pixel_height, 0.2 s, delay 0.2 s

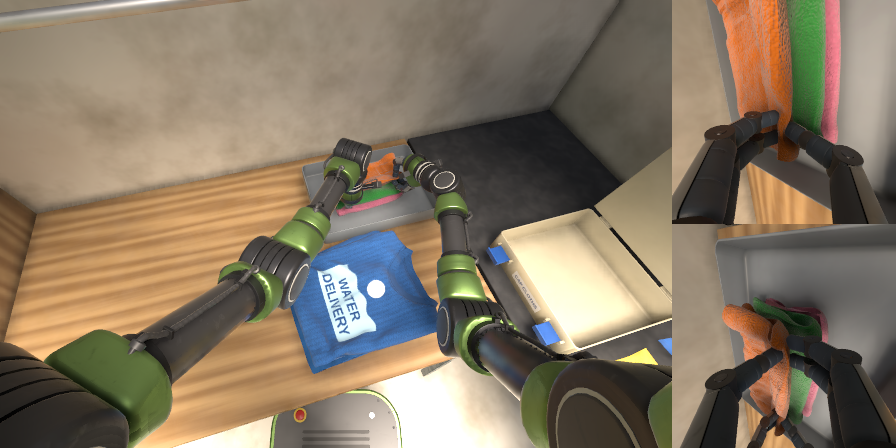R 186 763 655, -26 83 49, 38 56 -74, 2, tips 0 -9 143, 12 10 145, -12 10 145. L 32 774 612, -5 81 59, 6 59 -80, 3, tips 0 9 142, 12 -13 146, -12 -9 144. Base. Head 0 57. Camera 860, 0 84 54, 100 0 0

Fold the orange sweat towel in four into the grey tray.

R396177094499500500498t500516492i500486494m500486494 L346191083499500500497t500484492i500516493m500512494 B500500500
